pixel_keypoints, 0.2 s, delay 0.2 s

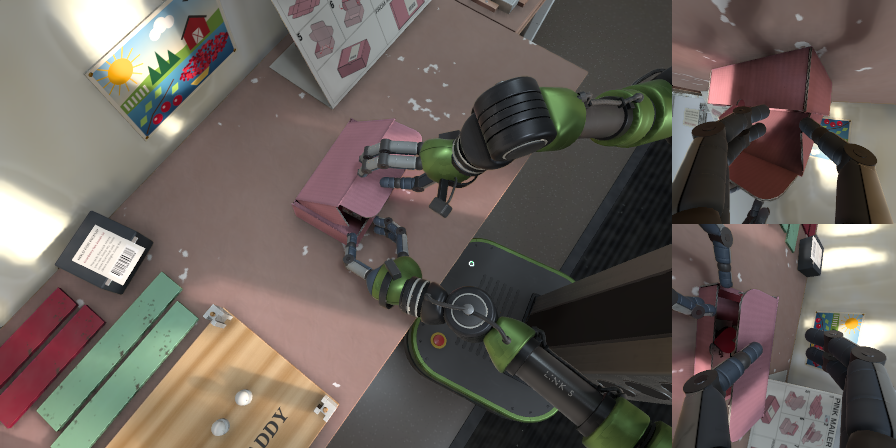R 67 -80 673, -80 7 60, -58 -33 -74, 47, tips 0 -33 145, 12 31 146, -12 32 147. L 56 18 766, -35 -65 68, -91 41 -8, 35, tips 0 26 146, 12 -24 147, -12 -27 147. Base. Camera 826, -3 -32 -95

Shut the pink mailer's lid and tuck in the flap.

R613406500552437503529409498t500500500i500500500m500500500 L525596438488542465509519457t500494499i500503499m500507499 B500500500
